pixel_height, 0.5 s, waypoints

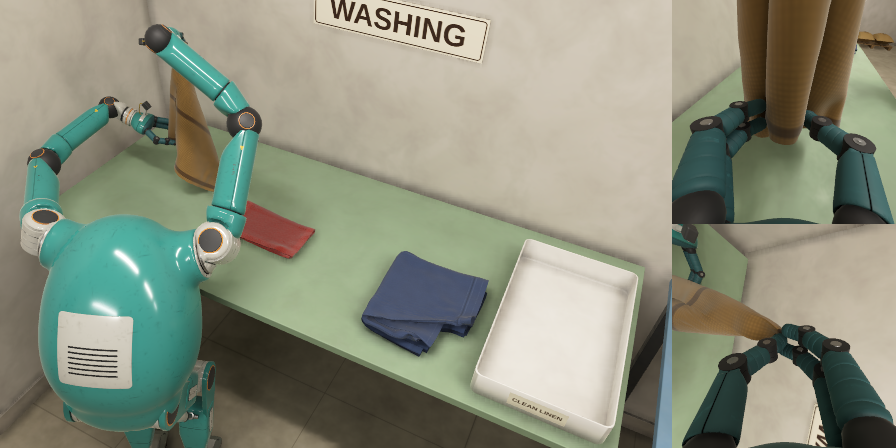R -434 775 1655, -2 50 86, -1 -86 50, 0, tips 0 -5 146, 12 6 147, -12 0 147. L -500 1110 1691, 92 33 -21, -23 0 -97, 37, tips 0 27 145, 12 -27 146, -12 -27 147. Base. Camera 1297, 2 66 75, 100 -3 0

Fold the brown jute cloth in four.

R178047521t500516491i500487494m500489494 L174137186500500500483t500491500i500509500m500509500 B500500500
